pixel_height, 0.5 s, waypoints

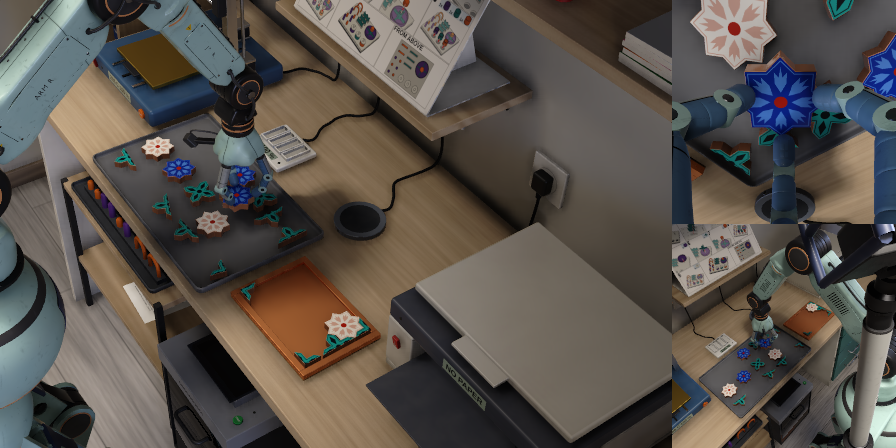R -150 1301 1481, -1 100 1, 55 0 84, 45, tips 0 -32 147, 27 16 146, -24 14 147. Base. Camera 1372, 2 68 73, 100 -3 0

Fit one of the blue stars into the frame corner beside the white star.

R276258071500558499486t500505499i493497498m508495497 B500500500
